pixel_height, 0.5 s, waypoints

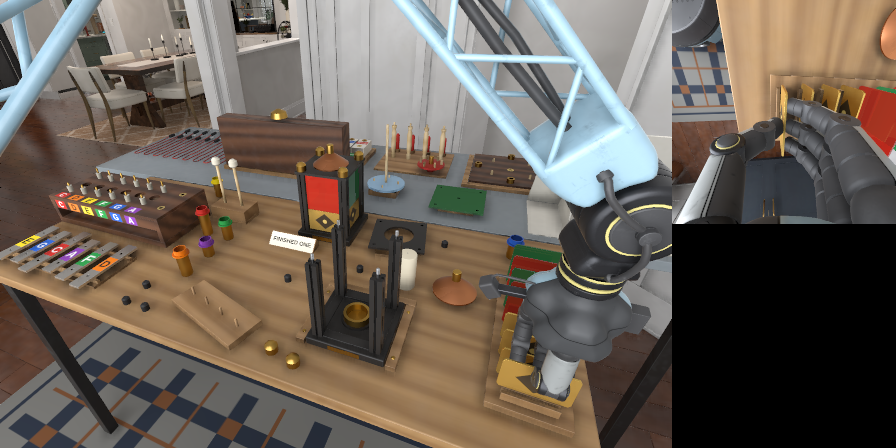R 264 442 316, 4 99 11, 42 -11 90, 0, tips 0 -11 175, 30 9 178, 0 9 178, -30 9 178. Base. Camera 541, -2 53 85, 100 4 0

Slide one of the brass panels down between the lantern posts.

R505272225499499500500t500526485i500486493m500486493r500486493 B500500500
